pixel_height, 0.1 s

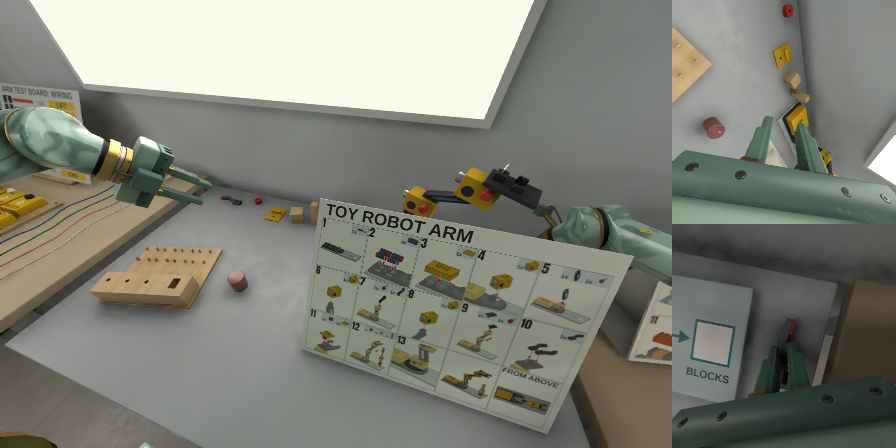R 452 470 360, -5 94 33, 99 1 13, 10. L -289 271 398, 57 71 42, 57 -70 42, 30. Base. Head 18 42. Camera 485, 0 67 74, 100 0 0

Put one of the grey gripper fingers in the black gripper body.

R510262021500500500490 L199191214 E501500
